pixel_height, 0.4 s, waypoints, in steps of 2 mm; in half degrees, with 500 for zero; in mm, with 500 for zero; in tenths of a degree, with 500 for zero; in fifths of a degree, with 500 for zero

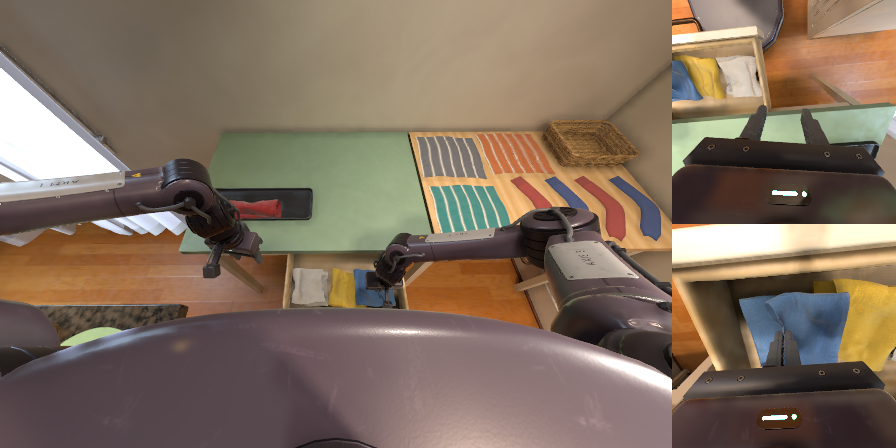R 153 804 194, 2 100 -1, -100 2 -1, 2. L -237 573 222, 0 100 0, -99 0 17, 50. Base. Head 0 60. Camera 1506, 0 87 49, 100 0 0

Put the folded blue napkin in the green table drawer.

R382286351500499510499 L247256466 B500500500 E500499
